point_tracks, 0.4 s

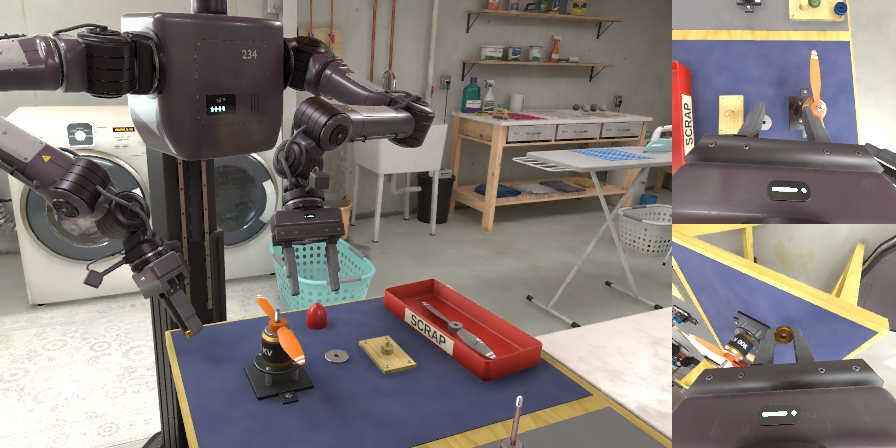R -237 167 878, 49 86 11, -56 22 80, 25. L -33 97 846, 14 96 -25, -96 7 -28, 54. Camera 1366, 3 -95 -31
0: (150.9, 262.5, 0.864)
1: (194.8, 324.3, 0.860)
2: (185.3, 326.2, 0.895)
10: (304.1, 211.9, 0.876)
11: (291.0, 286.9, 0.835)
12: (336.4, 282.1, 0.856)

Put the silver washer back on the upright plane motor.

0: (151.2, 262.3, 0.865)
1: (192.3, 324.7, 0.870)
2: (188.0, 325.6, 0.886)
10: (331.3, 239.3, 0.921)
11: (316.8, 311.3, 0.882)
12: (360.1, 307.6, 0.898)
